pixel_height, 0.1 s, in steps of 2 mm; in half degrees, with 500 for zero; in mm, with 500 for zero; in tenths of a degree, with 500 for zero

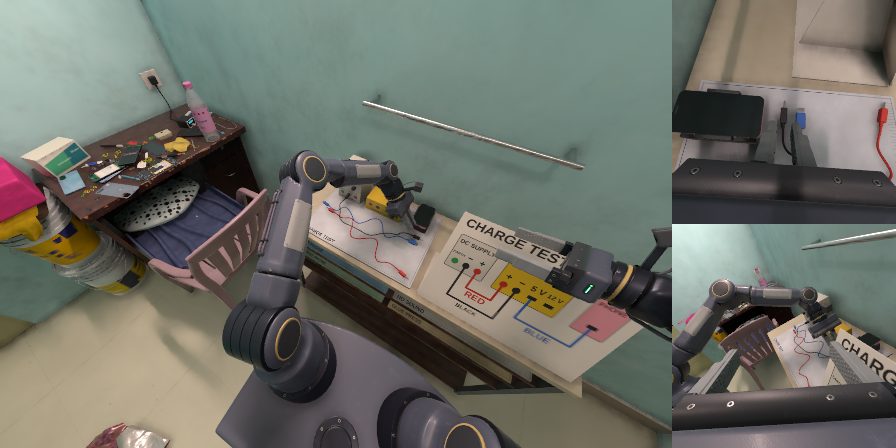R 340 361 233, -65 27 71, 76 30 58, 110. L 273 648 499, 52 78 -35, -55 0 -83, 16. Base. Camera 1435, 0 79 61, 100 0 0

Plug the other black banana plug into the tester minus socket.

R514242537500500500500 L414229383501499500500 B500500500
